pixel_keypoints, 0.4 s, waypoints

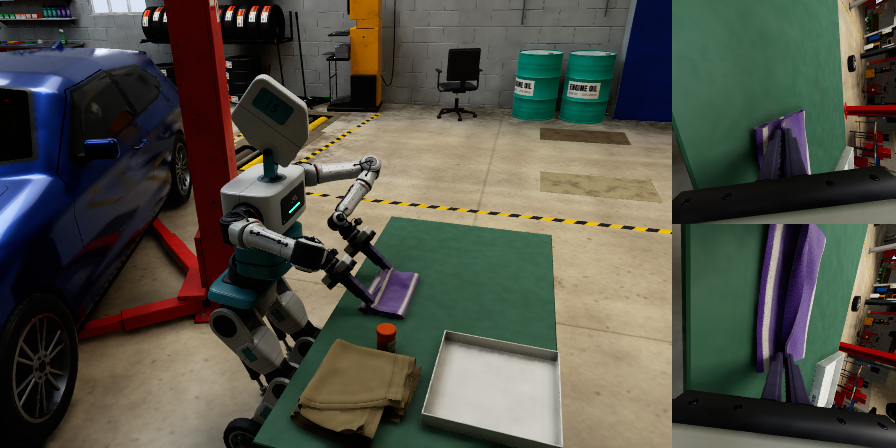R 114 259 1752, 74 68 3, 58 -62 -53, 6. L 193 164 1949, 73 68 3, 59 -61 -53, 6. Base. Camera 1022, -3 -91 -42

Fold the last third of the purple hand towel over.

R504580506528619505534609501 L524536505550564504547567501 B500500500
